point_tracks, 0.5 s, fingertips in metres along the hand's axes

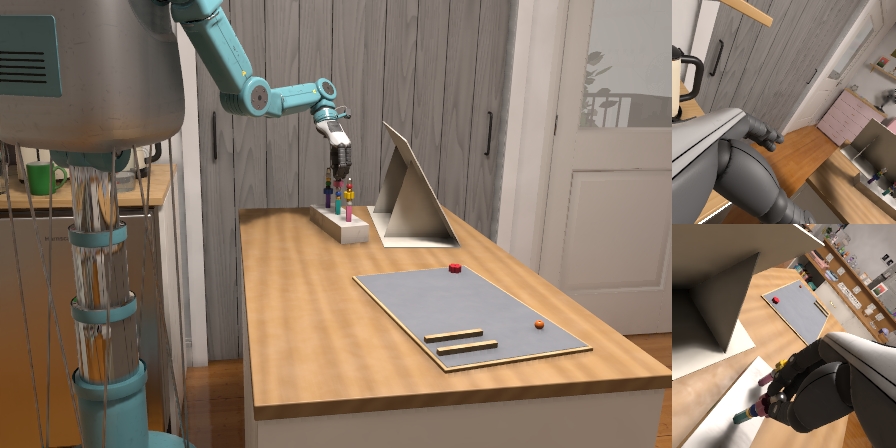R 7 -132 1628, -3 96 27, 40 26 -88, 4, tips 12 38 124, 24 55 124, 6 59 125. L -679 -326 1746, 84 47 -26, -36 12 -93, 96, tips 15 12 123, 21 -106 124, 4 -106 125. Base. Camera 463, 2 -96 -27
0: (339.1, 126.6, 1.596)
1: (336.1, 171.8, 1.639)
2: (339.7, 173.5, 1.618)
3 thumb: (0.012, 0.038, 0.124)
4 index: (0.024, 0.055, 0.124)
5 middle: (0.006, 0.059, 0.125)
10: (61.9, 89.1, 1.777)
11: (77.7, 105.9, 1.692)
12: (107.3, 107.9, 1.799)
13 thumb: (0.015, 0.012, 0.123)
14 index: (0.021, -0.106, 0.124)
15 middle: (0.004, -0.106, 0.125)
base: (0.000, 0.000, 0.000)

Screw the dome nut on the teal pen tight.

0: (338.8, 126.2, 1.595)
1: (336.9, 171.5, 1.637)
2: (338.3, 173.0, 1.618)
3 thumb: (0.019, 0.049, 0.121)
4 index: (0.023, 0.053, 0.123)
5 middle: (0.006, 0.050, 0.122)
10: (61.8, 89.1, 1.776)
11: (77.6, 105.9, 1.692)
12: (107.3, 107.9, 1.799)
